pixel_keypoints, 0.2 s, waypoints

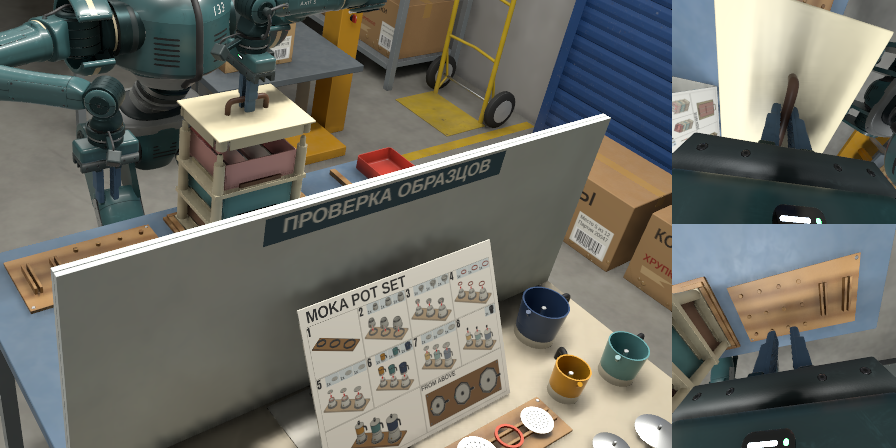R -441 -58 1518, -15 80 58, -80 25 -54, 18. L -180 -244 1595, -14 80 58, -58 -54 61, 11. Base. Camera 1067, 14 -80 -58

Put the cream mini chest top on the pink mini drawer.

R271374500281450500263457500 L414248508407325506413333508 B500500500
